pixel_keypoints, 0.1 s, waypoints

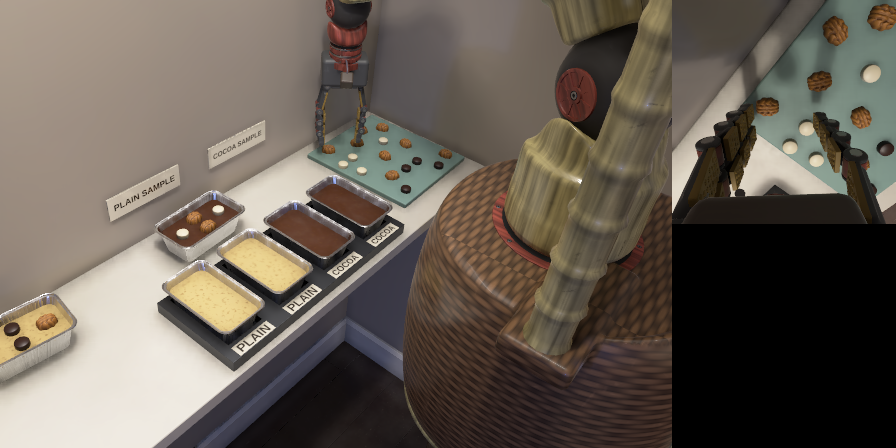R 8 -195 1381, -6 77 64, 100 -1 10, 65. Base. Camera 796, 7 -77 -64

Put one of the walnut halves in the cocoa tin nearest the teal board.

R504289501480363502519364501 B500500500
